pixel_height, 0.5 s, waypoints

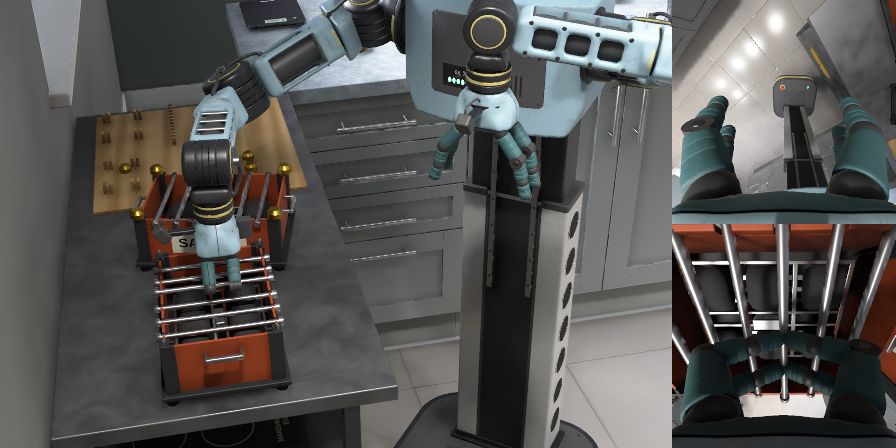R -207 868 1260, 0 100 0, -17 0 98, 0, tips 19 -7 107, 19 7 107, -19 7 107, -19 -7 107. L 181 664 1225, 0 100 0, -87 0 49, 112, tips 19 66 131, 19 -66 131, -19 -66 131, -19 66 131. Base. Camera 960, -2 51 86, 100 4 0

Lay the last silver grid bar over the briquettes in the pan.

R222292086500499499500t500506495i500490492m500490492r500510492 L483174296 B500500500
